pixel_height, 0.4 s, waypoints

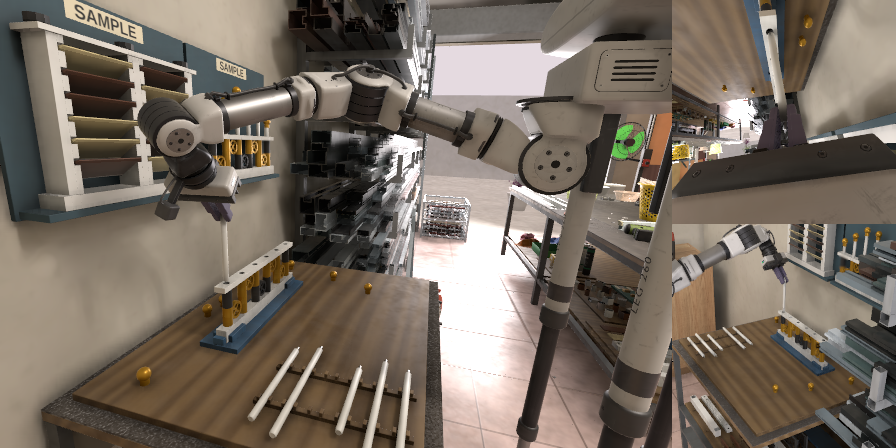R -219 148 653, 8 71 70, -99 0 10, 11. Base. Camera 447, 1 24 97, 100 -4 0

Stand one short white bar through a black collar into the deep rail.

R222217292500500500489 B500500500
